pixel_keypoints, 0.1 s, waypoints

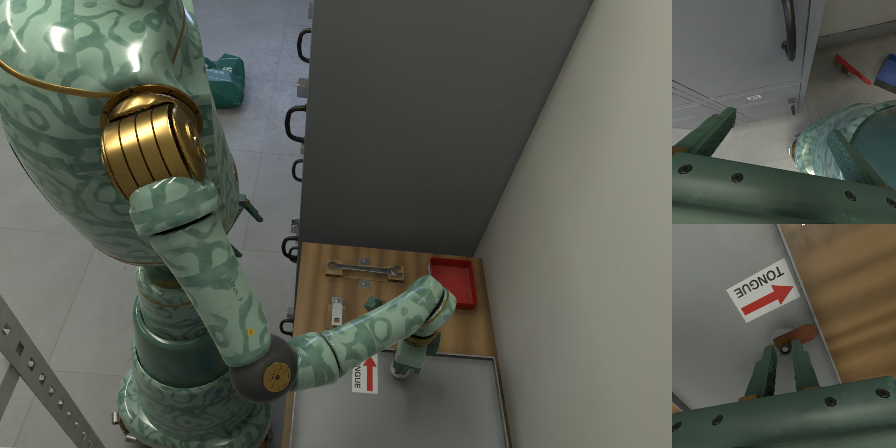R 128 262 1049, -9 64 76, 26 -73 64, 20. L -242 32 1518, 50 61 62, -42 79 -44, 110. Base. Camera 1888, 9 -64 -76

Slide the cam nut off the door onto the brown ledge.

R578659500557712505573697496 L384475500 B500499500
